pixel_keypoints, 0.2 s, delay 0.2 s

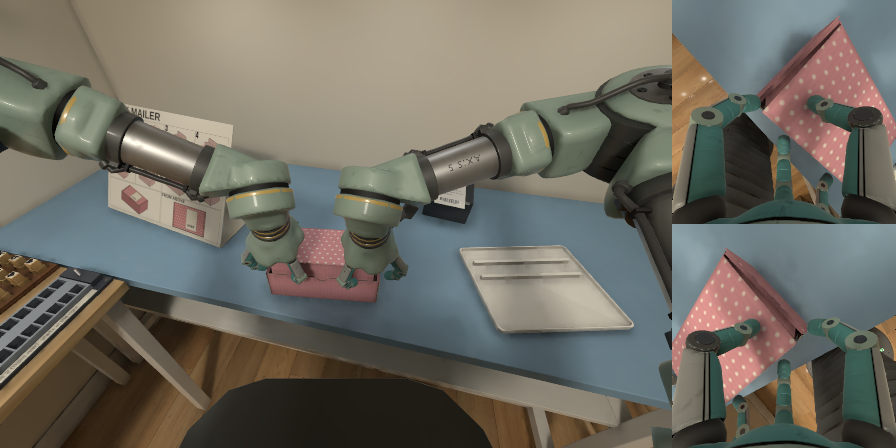R 64 85 537, 10 50 86, 15 85 -50, 62, tips 0 -39 147, 34 19 146, -34 20 147. L -105 75 550, -4 49 87, 31 -82 48, 60, tips 0 38 146, 34 -19 147, -33 -19 146. Base. Head 0 41. Camera 519, 0 -75 -66

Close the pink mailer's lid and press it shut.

R532503558527550517536596488t500500500i500500500m501499500 L441494556454543515437584488t500499500i500500500m500500500 B500500500 E499500
